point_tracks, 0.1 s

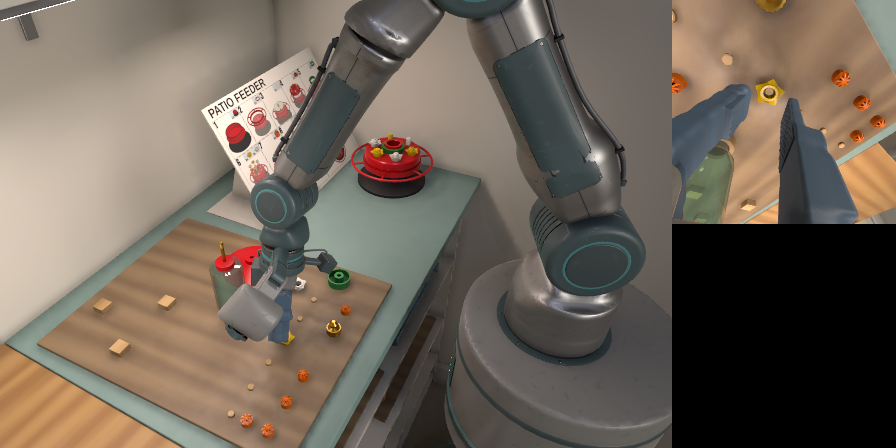R -93 178 833, -9 88 48, -1 48 -88, 35. Base. Camera 694, -1 -79 -61
0: (281.2, 270.7, 0.776)
1: (280.2, 320.5, 0.858)
2: (276.7, 342.7, 0.809)
base: (0.000, 0.000, 0.000)

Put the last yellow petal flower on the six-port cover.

0: (281.0, 272.5, 0.778)
1: (280.0, 322.0, 0.860)
2: (276.5, 344.2, 0.811)
